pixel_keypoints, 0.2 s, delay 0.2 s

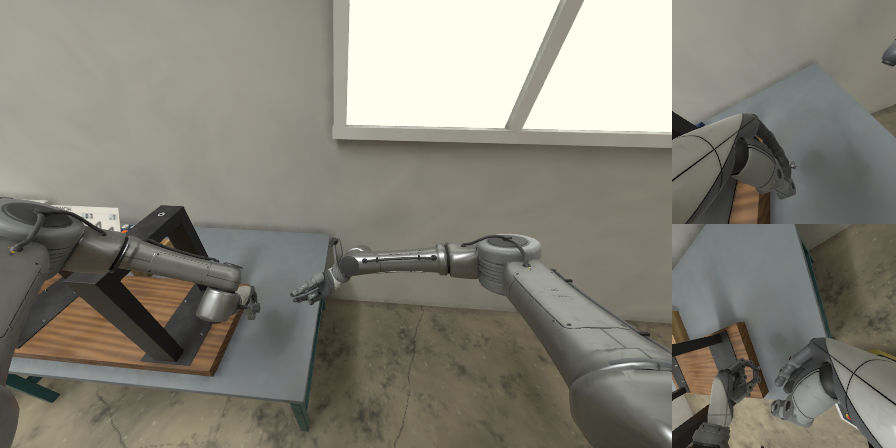R -124 221 700, -90 35 -26, -2 56 83, 18, tips 16 33 135, 25 68 135, 7 68 135, -11 43 71. L -281 302 774, 9 80 59, 15 58 -80, 0, tips 19 -44 122, 20 -58 123, 7 -49 68, -11 -47 60. Base. Head -2 37. Camera 1491, 0 -79 -61

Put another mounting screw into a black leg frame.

R481606554445614572446621562t500500500i501500500m500500500r500500501 L407596500418635495419623505t500495498i501504498m500501501r500500500 B500500500
